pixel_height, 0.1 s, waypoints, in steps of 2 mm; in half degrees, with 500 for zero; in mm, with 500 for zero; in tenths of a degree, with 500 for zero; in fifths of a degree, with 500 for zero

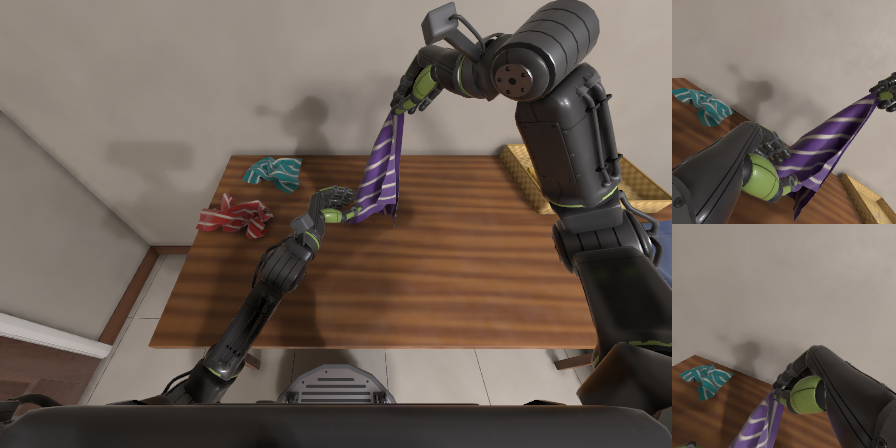R 116 213 441, -38 86 33, 3 -34 94, 0, tips 16 41 125, 23 51 126, 3 48 126, -13 47 121, -27 49 109. L 38 401 377, 87 22 44, 43 10 -90, 24, tips 15 -27 125, 21 -66 125, 4 -66 125, -13 -67 122, -27 -69 110. Base. Head 0 52. Camera 1354, 0 79 62, 100 0 0

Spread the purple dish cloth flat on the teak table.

R399104571500498500500t501521492i498489495m501493496r500500500l500500500 L360200474500500500499t501500500i500501500m500500500r500501500l500500500 B500500500 E501500
